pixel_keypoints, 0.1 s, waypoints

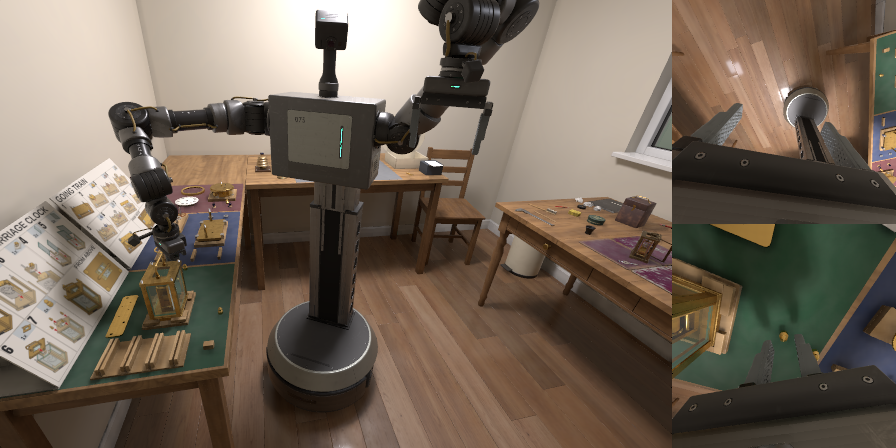R -507 145 989, -5 89 46, -74 -34 58, 30. L 215 -159 625, -5 89 46, -95 -18 25, 110. Base. Camera 647, 5 -89 -46

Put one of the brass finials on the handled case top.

R334528512345581511338571511 L618280498 B499500500
